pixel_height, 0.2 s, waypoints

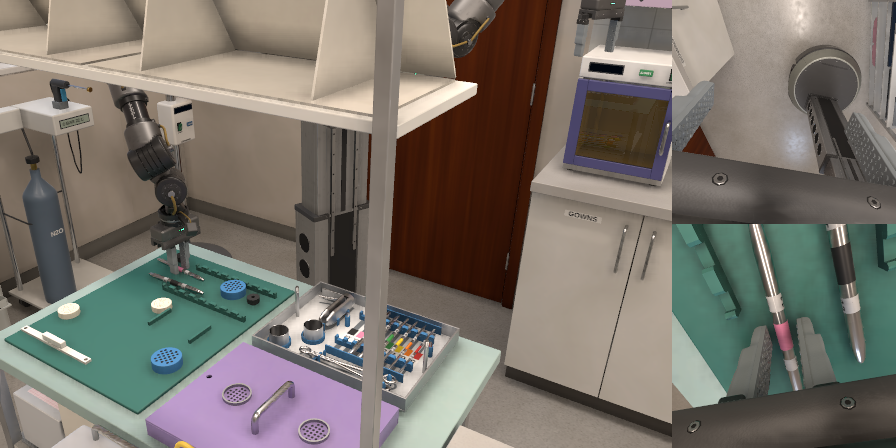R -370 738 1293, 0 100 0, -60 0 -80, 23. L 631 250 1521, 0 100 0, -83 0 -56, 110. Base. Camera 760, 1 43 90, 100 -1 0

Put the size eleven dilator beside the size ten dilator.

R179265023500501500500 L594048510 B500500500
